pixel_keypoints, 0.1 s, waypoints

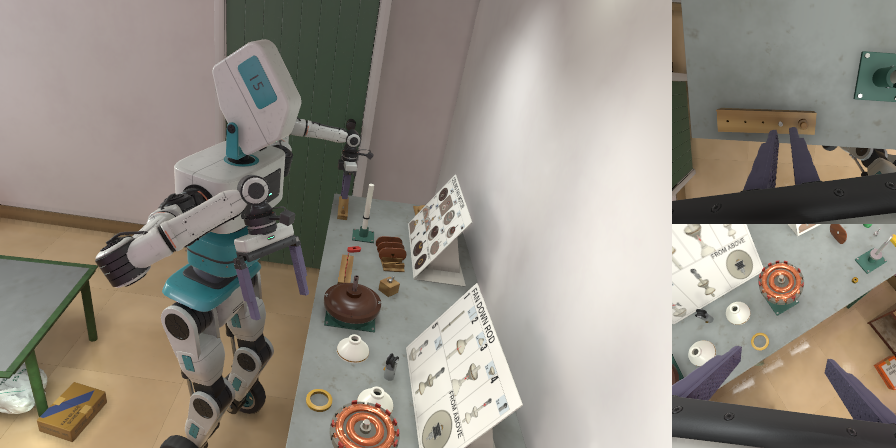R -125 174 1119, 20 96 21, -71 29 -64, 128. L 37 -127 2174, -12 87 47, 13 49 -86, 18. Base. Camera 1024, 11 -87 -48

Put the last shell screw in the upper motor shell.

R432538500 L511417502508458503507452503 B500500500
